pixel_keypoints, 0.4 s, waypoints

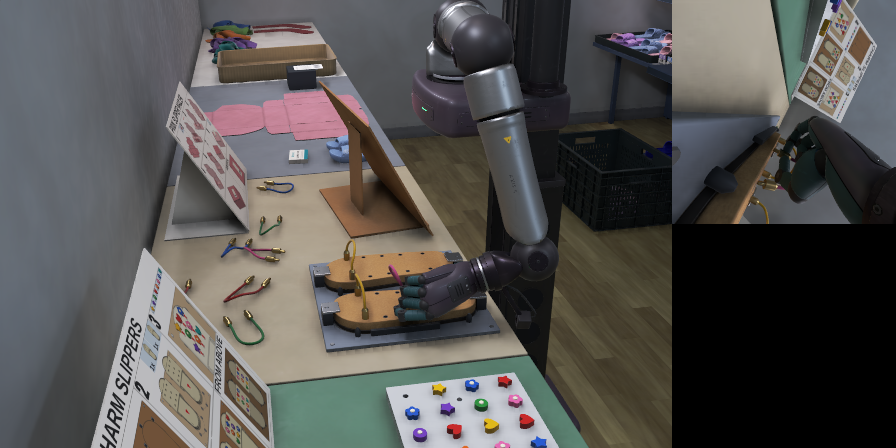R 111 134 1227, -72 9 69, -61 41 -68, 0, tips 18 40 105, 18 60 107, 6 45 63, -10 43 56, -22 41 51. Base. Camera 689, -4 -91 -42

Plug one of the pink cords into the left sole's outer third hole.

R623615500568611501561622498t502513491i503487492m500500500r500500500l501499501 B500500500
